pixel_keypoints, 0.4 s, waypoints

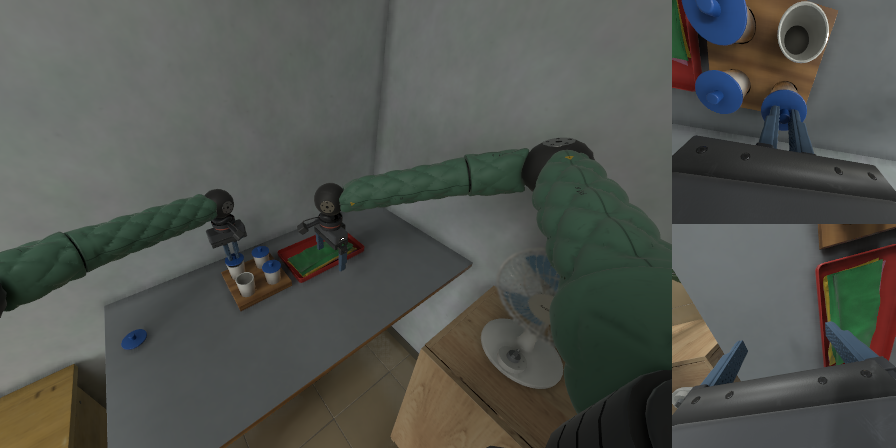R -17 101 849, 0 81 59, -58 -48 66, 110. L -354 109 921, -1 81 58, -81 34 -48, 14. Base. Camera 743, 0 -81 -58

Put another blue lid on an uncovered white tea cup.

R494500500506564500483530500 L389505502393548504400545499 B500500500
